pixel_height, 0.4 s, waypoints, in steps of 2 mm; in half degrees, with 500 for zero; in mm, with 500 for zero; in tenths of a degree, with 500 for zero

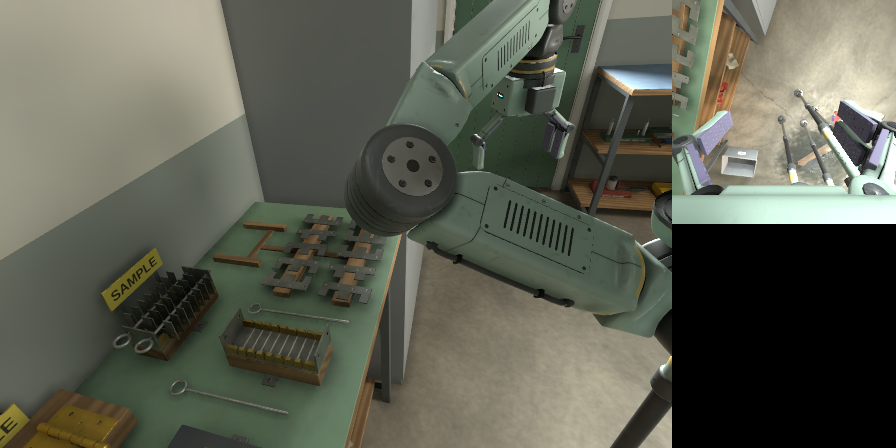R 291 270 591, 6 100 7, 99 -6 12, 120. Base. Camera 1356, -5 54 84, 100 9 0

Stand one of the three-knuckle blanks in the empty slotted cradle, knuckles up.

R514159543500500500501 B498429536
